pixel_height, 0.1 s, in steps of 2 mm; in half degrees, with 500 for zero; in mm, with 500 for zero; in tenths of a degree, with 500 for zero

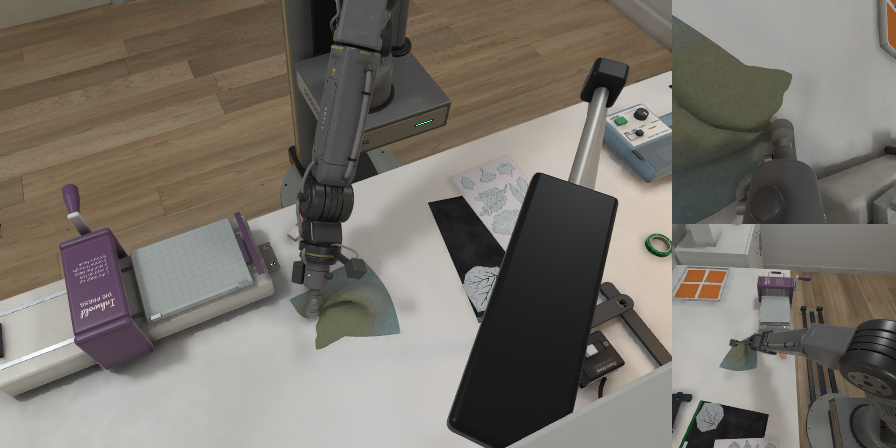R -45 780 341, -12 65 -75, -59 -66 -47, 40. Base. Camera 1535, -1 83 56, 100 1 0

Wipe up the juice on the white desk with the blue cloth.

R311326377500500500500 B500500500
